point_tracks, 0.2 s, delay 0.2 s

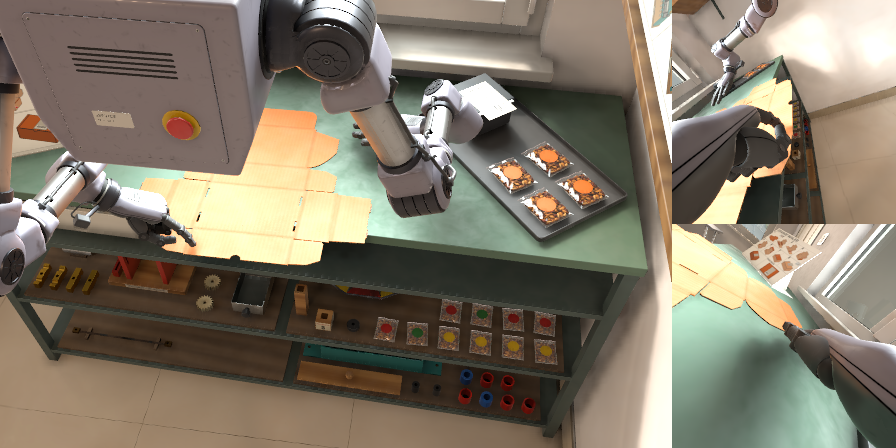R 124 -150 1550, -18 55 82, -81 -56 19, 28, tips 55 104 75, 30 140 101, 5 154 102, -20 144 98, -44 120 88. L -350 44 1366, 16 75 64, -98 22 -1, 0, tips 32 -78 95, 26 -110 121, 5 -40 64, -11 -37 59, -27 -37 55. Base. Camera 1866, -2 -65 -76
0: (403.2, 122.0, 1.452)
1: (398.3, 163.0, 1.545)
2: (380.8, 151.5, 1.555)
3: (0.055, 0.104, 0.075)
4: (0.030, 0.140, 0.101)
5: (0.005, 0.154, 0.102)
6: (-0.020, 0.144, 0.098)
7: (-0.044, 0.120, 0.088)
10: (139.6, 199.0, 1.289)
11: (155.6, 246.2, 1.366)
12: (165.3, 244.0, 1.367)
13: (0.032, -0.078, 0.095)
14: (0.026, -0.110, 0.121)
15: (0.005, -0.040, 0.064)
16: (-0.011, -0.037, 0.059)
17: (-0.027, -0.037, 0.055)
base: (0.000, 0.000, 0.000)

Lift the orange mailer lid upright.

0: (385.0, 111.9, 1.509)
1: (377.9, 150.4, 1.605)
2: (360.8, 139.4, 1.610)
3: (0.055, 0.103, 0.074)
4: (0.031, 0.143, 0.097)
5: (0.005, 0.153, 0.102)
7: (-0.044, 0.122, 0.085)
10: (142.3, 206.4, 1.303)
11: (158.0, 252.9, 1.380)
12: (167.6, 250.7, 1.380)
14: (0.027, -0.110, 0.121)
17: (-0.027, -0.037, 0.054)
